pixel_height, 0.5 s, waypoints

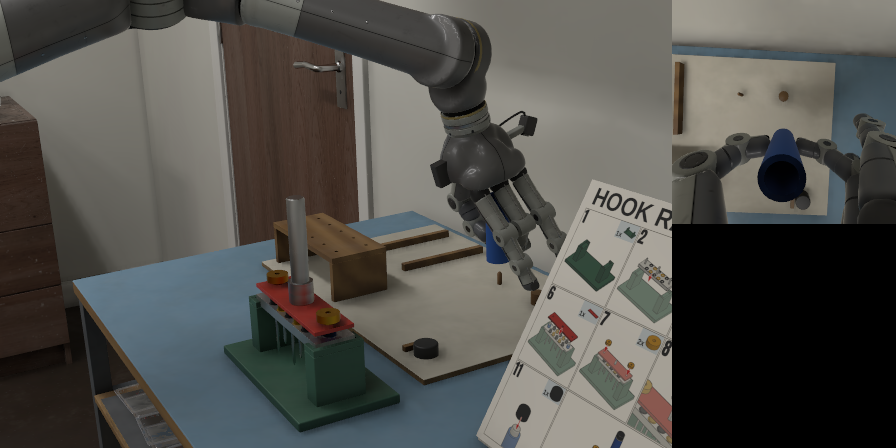R 200 429 1211, 25 96 13, 46 0 -89, 27, tips 0 -28 157, 30 99 175, 0 23 160, -30 98 175. Base. Camera 540, -2 31 95, 100 5 0

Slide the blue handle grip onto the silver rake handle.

R390189218499500501485t500504499i500500500m500493497r500500500 B500500500
